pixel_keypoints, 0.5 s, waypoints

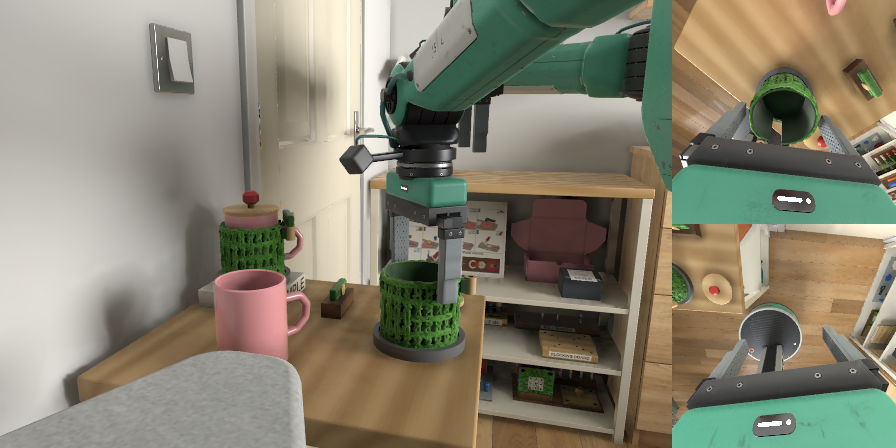R 228 -137 862, 1 98 22, 5 -22 98, 110. L 101 62 606, 1 98 21, -32 -19 93, 108. Camera 1070, -1 -98 -21

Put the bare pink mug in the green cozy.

R636267500 L575383481
